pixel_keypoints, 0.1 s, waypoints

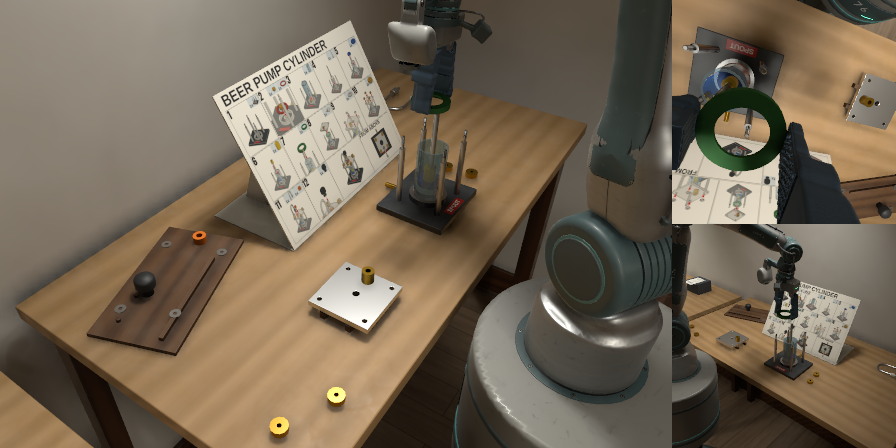R 144 -198 972, -8 85 52, -55 40 -73, 66. Base. Camera 695, 0 -78 -62

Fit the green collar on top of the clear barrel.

R601241553599335546582354555 B500501500
